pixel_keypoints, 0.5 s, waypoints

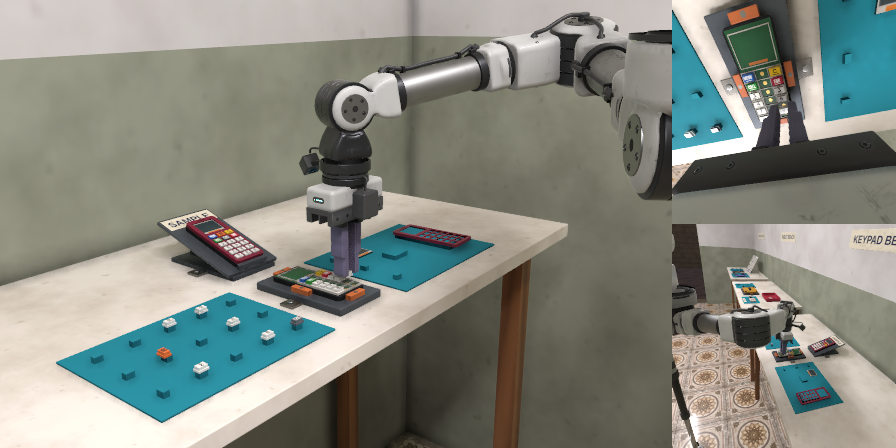R 15 58 987, 1 96 29, 64 -23 73, 12. Base. Camera 386, -1 -96 -29

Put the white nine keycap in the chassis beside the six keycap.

R508441501503569503515560499
